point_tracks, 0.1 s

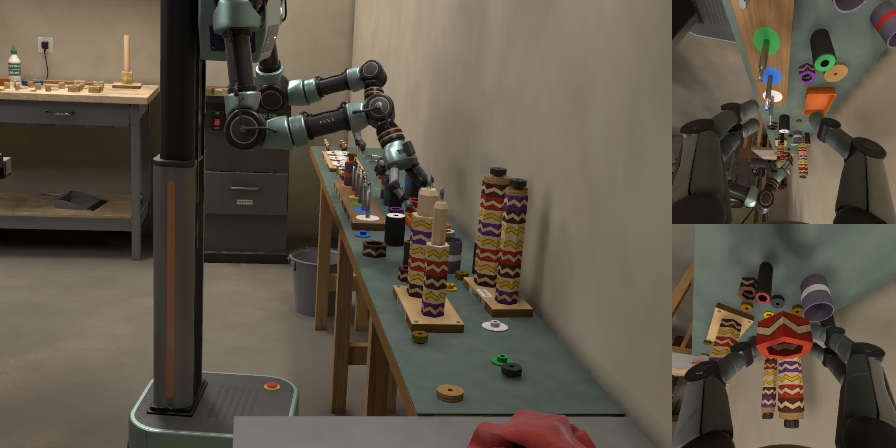R 186 -51 2035, 35 91 -23, 72 -11 69, 49, tips 0 -33 145, 12 34 146, -12 34 147. L 115 -231 2601, 1 93 -36, 100 3 8, 55, tips 0 37 145, 12 -35 146, -12 -35 146. Base. Camera 594, 5 -97 -24
0: (397.1, 153.9, 2.062)
1: (406.5, 202.0, 2.011)
2: (426.3, 199.3, 2.059)
3: (0.000, -0.033, 0.145)
4: (0.012, 0.034, 0.146)
5: (-0.012, 0.034, 0.147)
10: (373.5, 107.4, 2.644)
11: (387.1, 144.3, 2.604)
12: (361.6, 143.4, 2.598)
13: (0.000, 0.037, 0.145)
14: (0.012, -0.035, 0.146)
15: (-0.012, -0.035, 0.146)
base: (0.000, 0.000, 0.000)

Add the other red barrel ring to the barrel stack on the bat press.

0: (403.5, 138.6, 2.023)
1: (410.6, 186.9, 1.973)
2: (429.2, 185.7, 2.004)
3: (0.000, -0.009, 0.138)
4: (0.012, 0.013, 0.141)
5: (-0.012, 0.013, 0.142)
10: (373.3, 107.3, 2.644)
11: (387.0, 144.2, 2.604)
12: (361.4, 143.4, 2.598)
14: (0.012, -0.036, 0.146)
15: (-0.012, -0.036, 0.146)
